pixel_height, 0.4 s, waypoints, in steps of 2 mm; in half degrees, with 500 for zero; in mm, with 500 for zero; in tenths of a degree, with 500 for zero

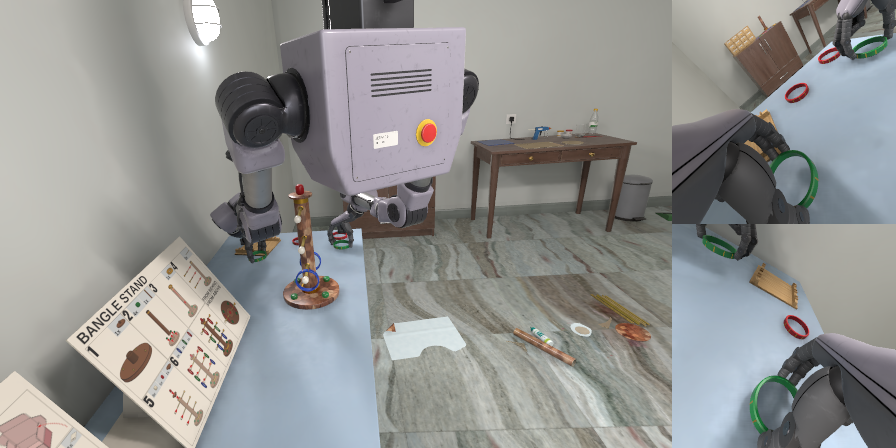R -24 595 1329, -2 100 -1, -85 -1 53, 62, tips 15 7 125, 24 84 126, 5 84 125, -11 40 61, -27 38 56. L -332 570 1224, 7 100 4, -26 6 -96, 62, tips 15 -8 124, 24 -85 125, 5 -86 125, -11 -40 61, -27 -38 56. Base. Camera 1380, -3 36 93, 100 7 0

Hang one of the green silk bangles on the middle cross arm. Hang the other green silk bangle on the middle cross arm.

R341236408484496522485t501511500i500494500m500493499r500501496l500500498 L256239440514492474485t501488499i500506500m500507499r500499497l500499497
